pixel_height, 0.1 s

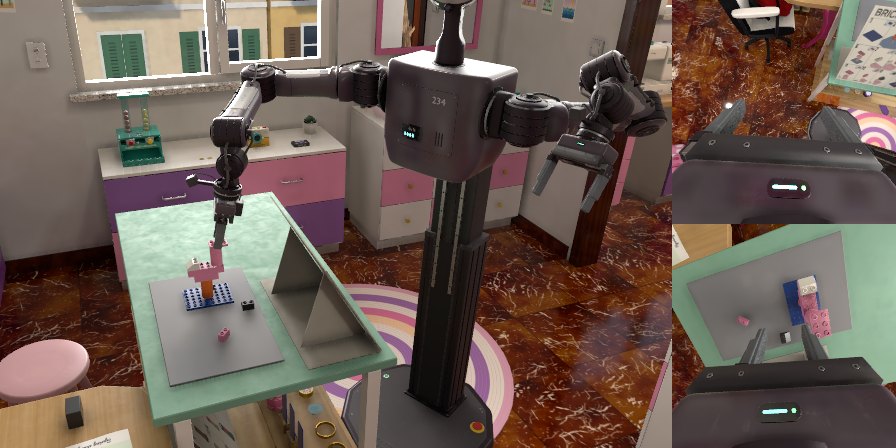R -285 744 1372, -22 97 -5, -18 1 98, 50. L 459 494 1112, -44 82 -35, -50 10 86, 110. Base. Camera 961, 1 45 89, 100 -2 0

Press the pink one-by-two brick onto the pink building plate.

R218252201500513505500 L560197465500500500500 B500500500
